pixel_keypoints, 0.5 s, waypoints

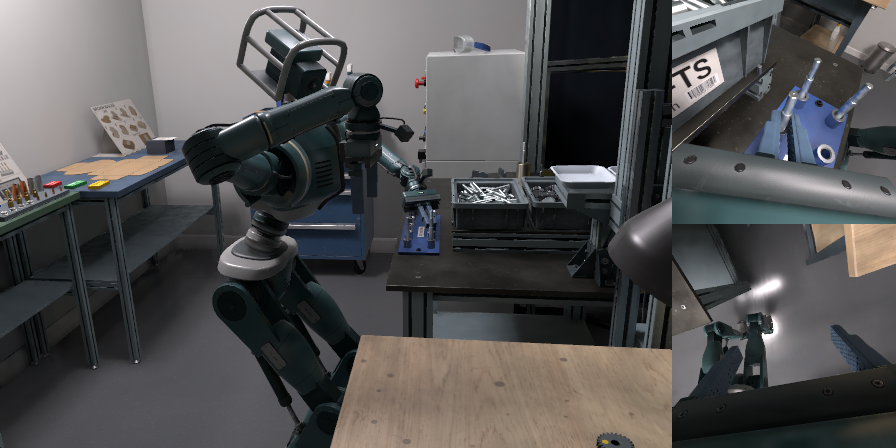R 57 -49 1175, 4 95 30, -27 30 -91, 110. L 280 -3 1790, 21 72 -67, -98 11 -19, 10. Base. Camera 1410, -4 -95 -30

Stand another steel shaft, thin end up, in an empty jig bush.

R527370500 L581456500585499499600495501 B500500500
